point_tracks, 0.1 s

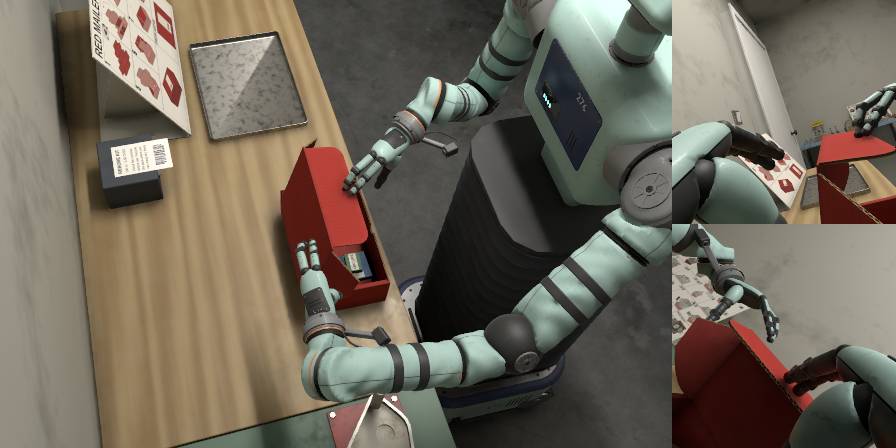R 53 -68 1255, -49 76 42, -53 13 -84, 81, tips 13 -10 103, 18 89 104, 3 88 106. L -20 76 1141, 11 -28 95, 47 86 20, 81, tips 13 10 103, 18 -89 104, 4 -90 105. Base. Camera 1216, 6 -53 -85
0: (399.4, 130.8, 1.204)
1: (377.6, 183.2, 1.297)
2: (350.1, 187.8, 1.213)
3: (0.013, -0.010, 0.103)
4: (0.018, 0.089, 0.104)
5: (0.003, 0.088, 0.106)
10: (312.7, 297.6, 1.027)
11: (337.4, 295.0, 1.151)
12: (308.2, 243.1, 1.131)
13: (0.013, 0.010, 0.103)
14: (0.018, -0.089, 0.104)
15: (0.004, -0.090, 0.105)
base: (0.000, 0.000, 0.000)

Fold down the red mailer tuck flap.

0: (389.1, 114.9, 1.212)
1: (364.8, 173.5, 1.290)
2: (341.7, 171.8, 1.200)
3: (0.013, -0.010, 0.104)
4: (0.017, 0.089, 0.104)
10: (312.7, 297.9, 1.027)
11: (337.4, 295.3, 1.151)
12: (308.2, 243.3, 1.131)
13: (0.013, 0.010, 0.104)
